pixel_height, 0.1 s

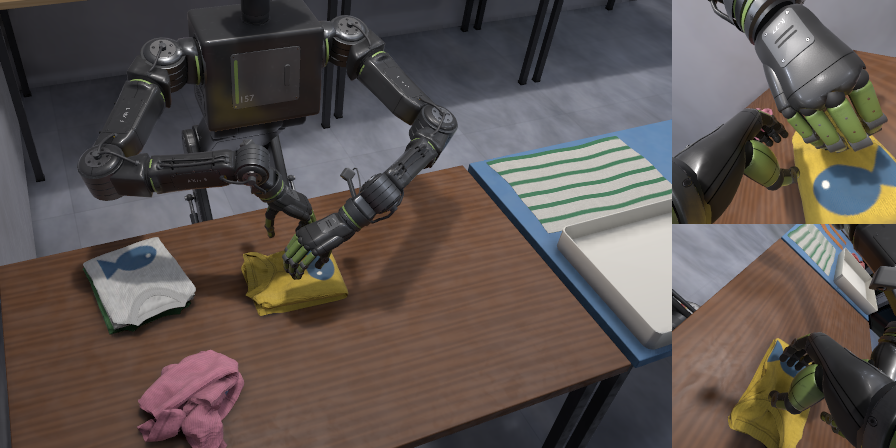R -49 1037 1096, -15 99 -5, 93 15 32, 49, tips 14 15 124, 21 79 125, 4 79 125, -13 79 122, -28 81 109. L -3 1037 998, -22 97 -9, 89 24 38, 49, tips 15 -15 124, 21 -79 125, 4 -79 125, -13 -79 122, -27 -81 109. Base. Camera 1138, 4 68 74, 100 -6 0

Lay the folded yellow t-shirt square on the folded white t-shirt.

R300230091498499506501t500500500i500500500m500500500r500500500l500500500 L318263092499502504501t500501500i500501500m500500500r500500500l500500500 B500500500
